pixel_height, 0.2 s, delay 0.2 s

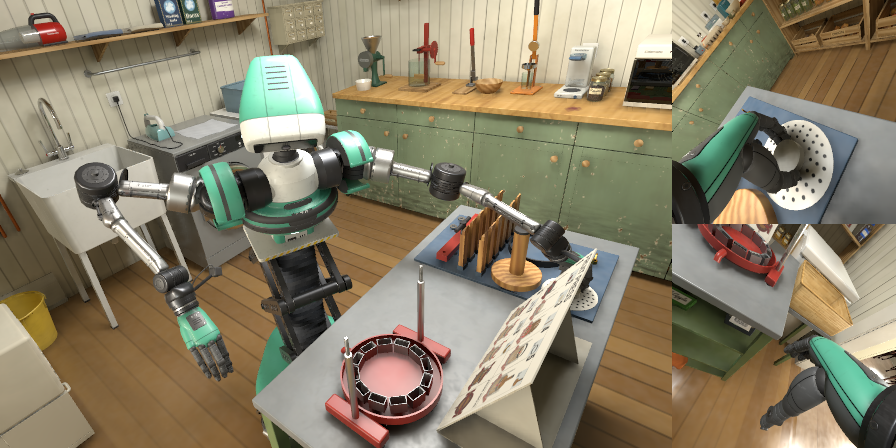R -372 754 697, 0 100 -1, 66 0 -75, 96, tips 15 -12 123, 21 105 125, 4 106 125, -12 107 122, -28 104 102. L 568 778 869, 0 100 0, -95 0 -33, 45, tips 15 -15 124, 24 -75 125, 7 -76 125, -10 -40 64, -21 -39 58. Base. Camera 808, -5 50 86, 99 10 0

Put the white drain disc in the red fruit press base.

R216355054t500500500i500501500m500500500r500500500l500500500 L573273080500510500484t501482497i499510499m499510498r500500496l501499497 B500500500
